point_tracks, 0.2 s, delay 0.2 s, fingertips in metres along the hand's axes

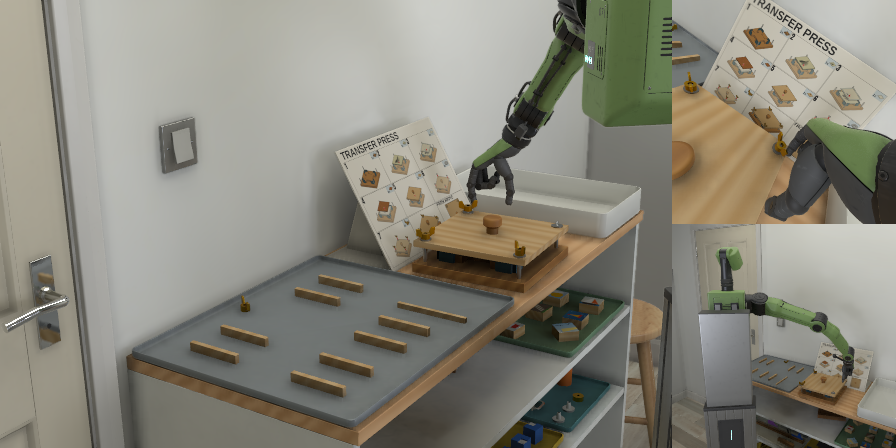R 347 -55 2251, 10 98 19, -86 -1 50, 43, tips 15 8 124, 14 89 125, 7 43 74, -10 40 66. Base. Camera 766, -2 -95 -31
0: (487.0, 144.8, 2.228)
1: (504.3, 198.3, 2.235)
2: (477.5, 198.4, 2.267)
3 thumb: (0.015, 0.008, 0.124)
4 index: (0.014, 0.089, 0.125)
5 middle: (0.007, 0.043, 0.074)
6 ring: (-0.010, 0.040, 0.066)
base: (0.000, 0.000, 0.000)

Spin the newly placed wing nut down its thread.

0: (485.0, 146.6, 2.217)
1: (502.0, 200.3, 2.220)
2: (476.2, 201.1, 2.248)
4 index: (0.015, 0.083, 0.125)
5 middle: (0.007, 0.044, 0.073)
6 ring: (-0.009, 0.040, 0.066)
